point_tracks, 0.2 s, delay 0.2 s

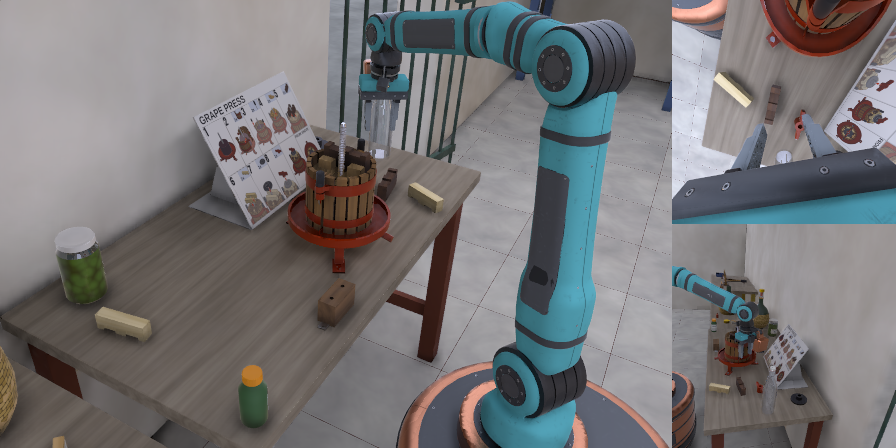R 107 -240 1537, -4 84 54, -99 3 -12, 50. Camera 837, 4 -84 -55
0: (383.2, 76.1, 1.472)
1: (393.3, 123.8, 1.541)
2: (364.7, 124.1, 1.532)

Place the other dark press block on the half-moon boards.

0: (397.4, 104.9, 1.568)
1: (406.2, 151.2, 1.625)
2: (379.8, 146.1, 1.644)
